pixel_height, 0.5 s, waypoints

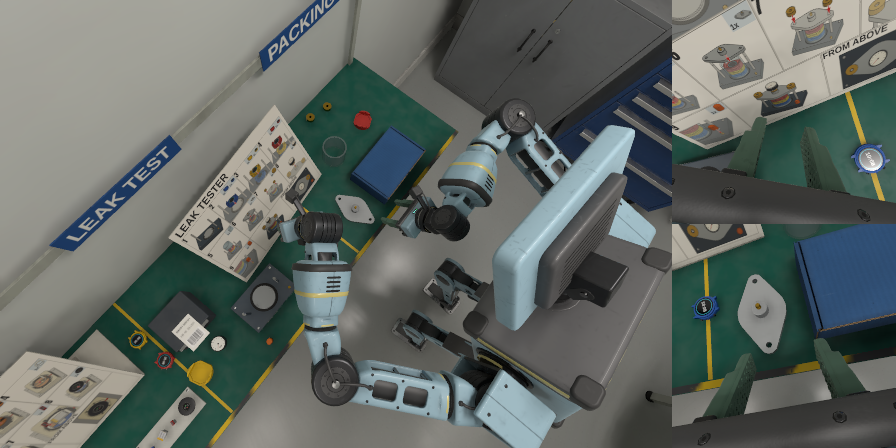R 222 901 274, -48 80 37, 61 0 79, 60. L -79 862 218, -43 87 24, 86 32 39, 36. Base. Camera 1003, 6 97 25, 100 -6 0

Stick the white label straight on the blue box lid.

R391211102 L287224141500500500500 B503583502
